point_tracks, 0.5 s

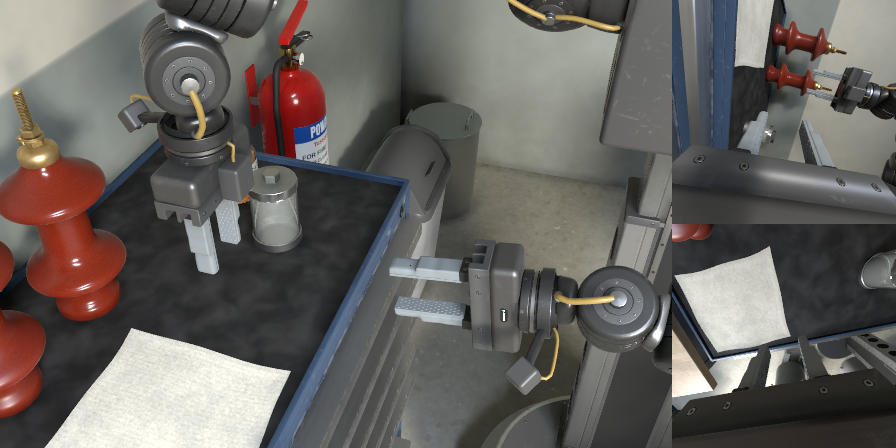R -123 23 737, 4 78 62, 35 -59 73, 40. L 73 67 746, -93 -7 35, -15 -80 -59, 45. Camera 656, -4 -78 -62
0: (199.4, 148.2, 0.662)
1: (203.9, 263.5, 0.715)
2: (230.6, 228.2, 0.759)
10: (520.2, 298.9, 0.704)
11: (400.9, 262.8, 0.727)
12: (406.9, 308.6, 0.765)

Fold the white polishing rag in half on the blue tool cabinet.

0: (207.0, 194.9, 0.695)
1: (210.7, 301.8, 0.748)
2: (236.0, 265.8, 0.792)
10: (513.0, 336.0, 0.738)
11: (399.2, 300.4, 0.760)
12: (405.0, 342.4, 0.799)
